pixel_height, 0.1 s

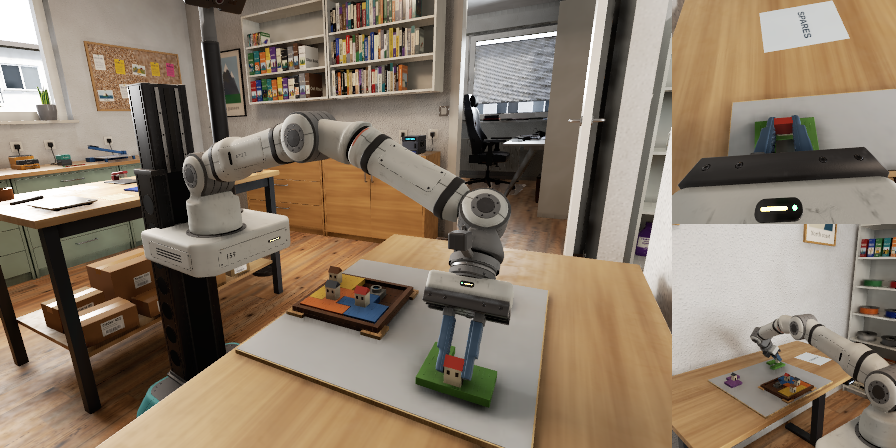R 144 319 426, -33 75 -57, -86 0 51, 21. Base. Camera 368, -1 27 96, 100 4 0

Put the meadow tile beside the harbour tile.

R454351071500498500479 B500500500
